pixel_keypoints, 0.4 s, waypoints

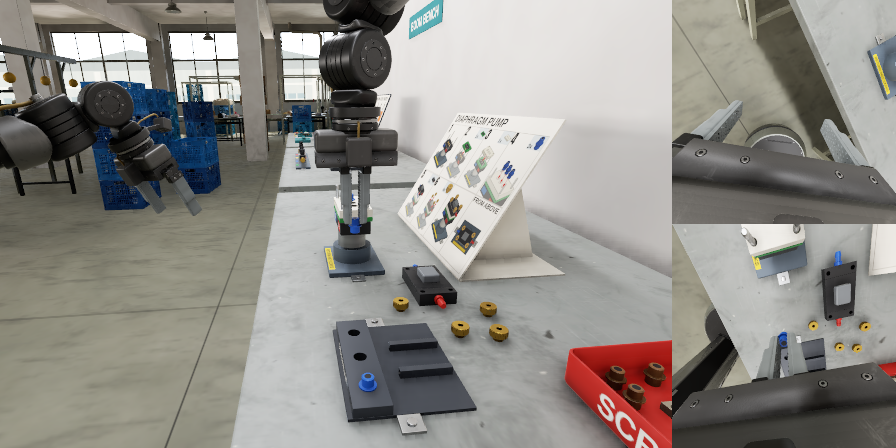R 28 -14 581, 2 96 29, 100 -4 9, 11. L -307 -33 758, 34 78 52, 80 5 -59, 110. Base. Camera 298, -2 -96 -29

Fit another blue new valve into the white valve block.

R514308716509414705520413703 L302391500 B500500500
